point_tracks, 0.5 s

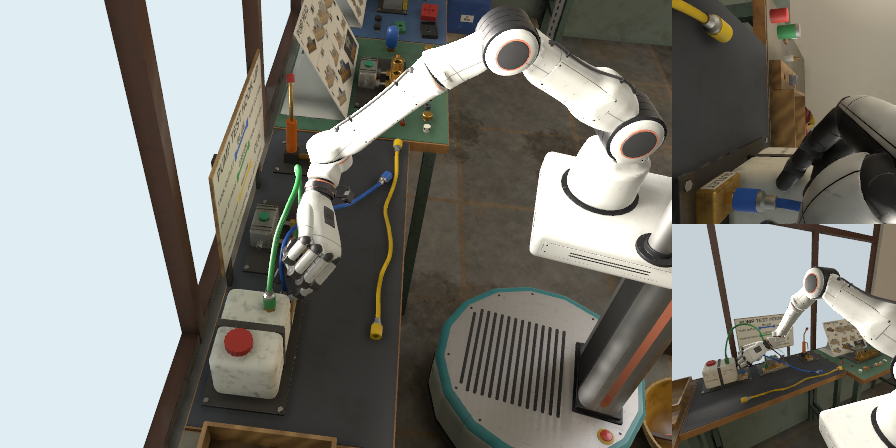R -101 125 1298, -64 75 16, 47 55 -69, 19, tips 21 39 176, 22 95 178, 9 62 105, -14 57 96, -30 55 84. Camera 1115, 4 -69 -72
0: (323.0, 240.1, 1.279)
1: (281.8, 278.4, 1.312)
2: (289.7, 290.0, 1.285)
3: (0.021, 0.039, 0.176)
4: (0.022, 0.095, 0.178)
5: (0.009, 0.062, 0.105)
6: (-0.014, 0.057, 0.096)
7: (-0.030, 0.055, 0.084)

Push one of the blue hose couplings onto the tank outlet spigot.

0: (337.0, 232.7, 1.284)
1: (295.7, 271.1, 1.316)
2: (303.8, 282.4, 1.290)
4: (0.021, 0.095, 0.178)
5: (0.008, 0.063, 0.105)
6: (-0.014, 0.057, 0.094)
7: (-0.030, 0.055, 0.085)
